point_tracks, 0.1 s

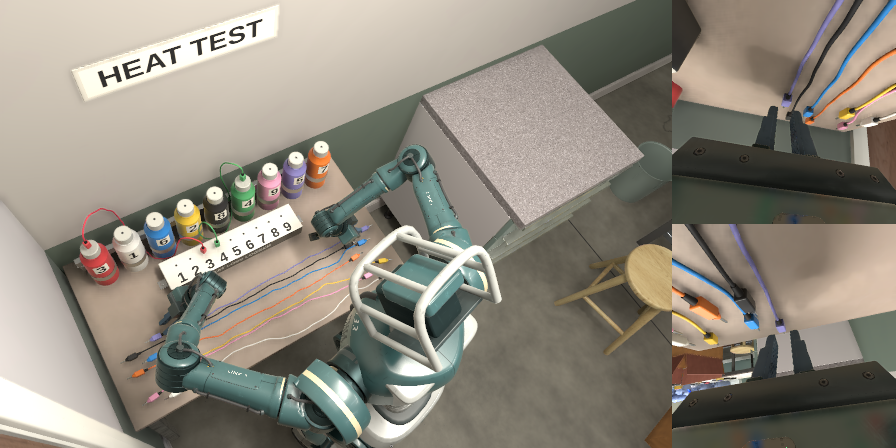R 62 10 1690, 45 4 89, -53 -79 30, 19. L -463 279 1471, -69 58 42, 50 81 -31, 19. Base. Camera 1545, 15 -44 -89
0: (337.6, 224.4, 1.583)
1: (358.0, 231.0, 1.684)
2: (351.3, 221.2, 1.696)
10: (190.8, 302.2, 1.420)
11: (168.2, 331.3, 1.465)
12: (162.6, 319.0, 1.477)
base: (0.000, 0.000, 0.000)

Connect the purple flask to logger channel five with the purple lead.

0: (342.5, 223.7, 1.595)
1: (362.4, 230.5, 1.696)
2: (355.9, 220.7, 1.708)
10: (186.0, 306.4, 1.423)
11: (163.6, 335.4, 1.468)
12: (158.1, 323.1, 1.480)
